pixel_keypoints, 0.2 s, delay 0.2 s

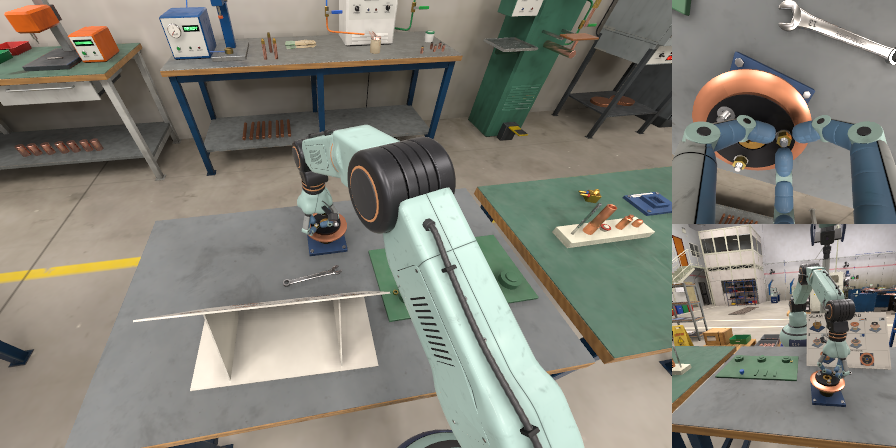R -58 8 824, 0 68 73, -100 6 -6, 20, tips 0 -18 133, 16 9 133, -16 9 132. Base. Camera 1551, 0 -69 -73

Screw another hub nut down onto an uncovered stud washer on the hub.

R478457500484502500475503500t500505500i495497500m504498500 B500500500
